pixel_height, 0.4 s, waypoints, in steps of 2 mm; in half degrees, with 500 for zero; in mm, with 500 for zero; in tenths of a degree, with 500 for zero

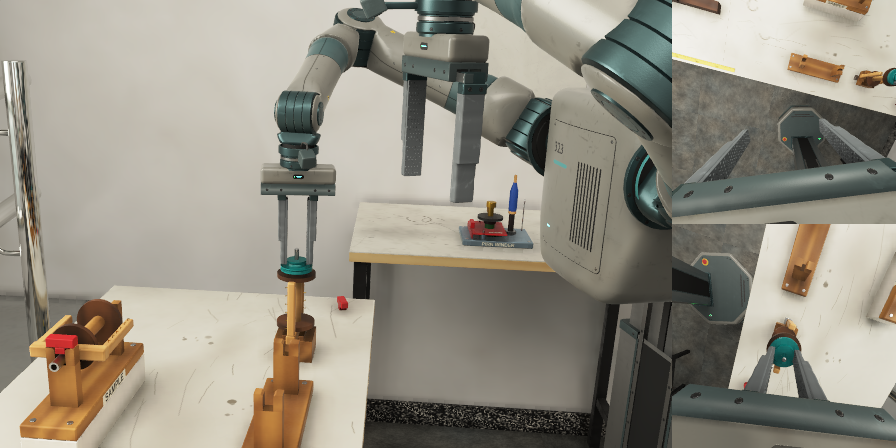R -60 420 1243, -1 100 0, -100 -1 -7, 34. L 122 183 845, 0 100 0, -30 0 95, 128. Base. Camera 1461, 1 28 96, 100 -3 0

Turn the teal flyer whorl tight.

R295256521500440500511 L434177639500501499500 B501500500
